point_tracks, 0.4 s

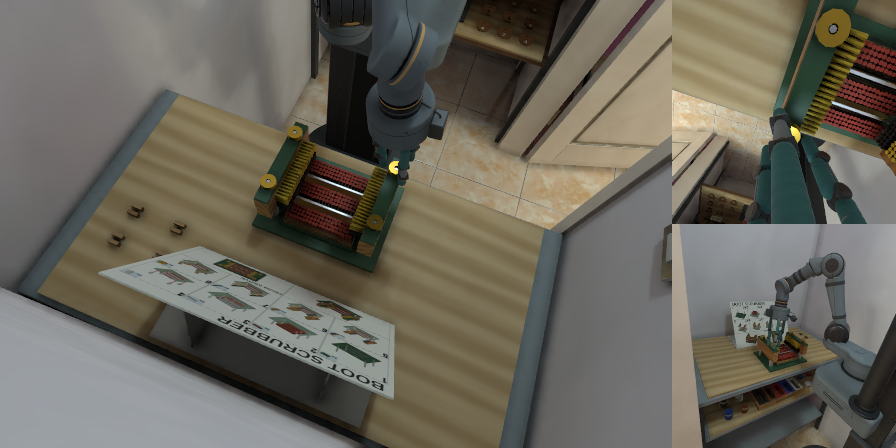R 118 -111 802, 13 34 93, -77 63 -13, 45. Base. Camera 838, 5 -41 -91
0: (398.4, 129.1, 0.690)
1: (410.5, 153.5, 0.806)
2: (384.5, 174.5, 0.798)
base: (0.000, 0.000, 0.000)

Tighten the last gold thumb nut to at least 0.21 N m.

0: (408.8, 128.4, 0.695)
1: (407.0, 156.2, 0.815)
2: (385.0, 177.5, 0.794)
